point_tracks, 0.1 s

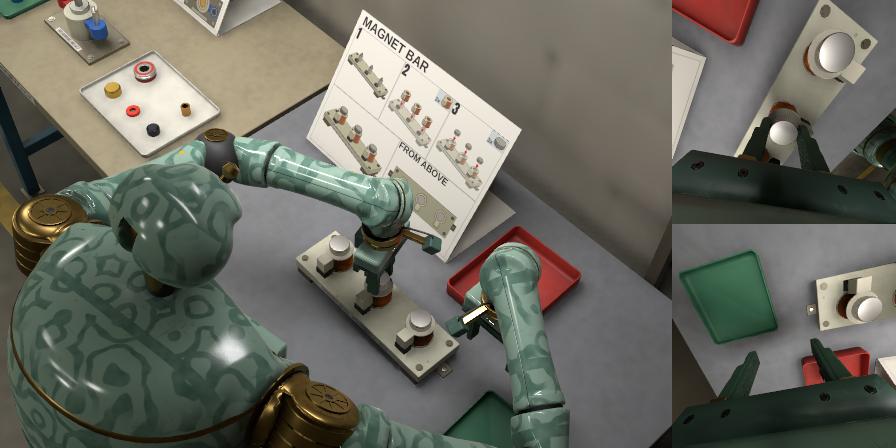R 250 198 1505, 1 61 79, -68 -58 45, 72. L 77 95 1640, 1 62 79, -52 67 -52, 37. Base. Camera 1448, 0 -62 -79
0: (501.4, 306.2, 1.410)
1: (513.3, 365.4, 1.484)
2: (470.1, 328.8, 1.526)
10: (381.5, 235.5, 1.546)
11: (371.0, 288.8, 1.625)
12: (387.2, 265.9, 1.655)
base: (0.000, 0.000, 0.000)

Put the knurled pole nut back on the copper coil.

0: (500.8, 305.9, 1.410)
1: (512.9, 365.0, 1.484)
2: (469.6, 328.5, 1.526)
10: (381.2, 235.4, 1.549)
11: (368.6, 281.8, 1.637)
12: (387.9, 272.3, 1.650)
